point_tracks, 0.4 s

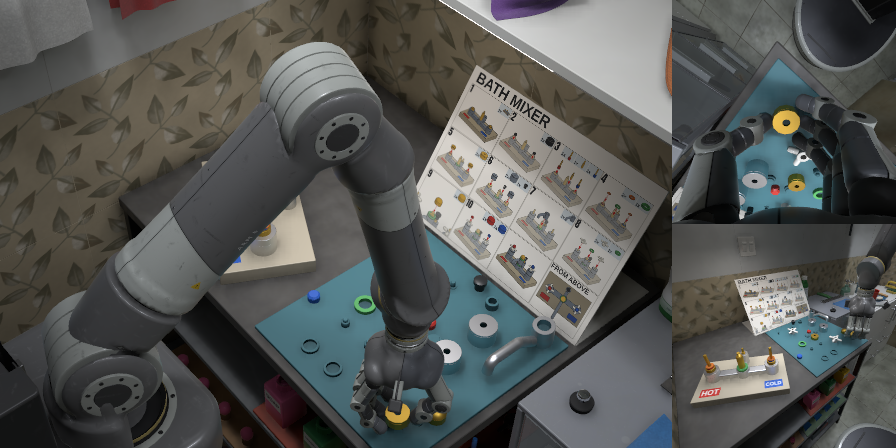R 97 281 1551, 0 71 71, -97 -17 17, 34, tips 0 -27 175, 30 23 177, 0 31 178, -30 24 177. Base. Camera 1343, 0 -71 -71
0: (403.1, 360.7, 1.466)
1: (416.6, 413.0, 1.546)
2: (381.5, 405.8, 1.555)
3: (0.000, -0.027, 0.175)
4: (0.030, 0.023, 0.177)
5: (0.000, 0.031, 0.178)
6: (-0.030, 0.024, 0.177)
base: (0.000, 0.000, 0.000)

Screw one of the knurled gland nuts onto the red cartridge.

0: (373.0, 290.1, 1.493)
1: (383.6, 343.0, 1.576)
2: (358.1, 341.3, 1.579)
3: (0.000, -0.019, 0.173)
4: (0.030, 0.021, 0.176)
5: (0.000, 0.018, 0.175)
6: (-0.030, 0.021, 0.176)
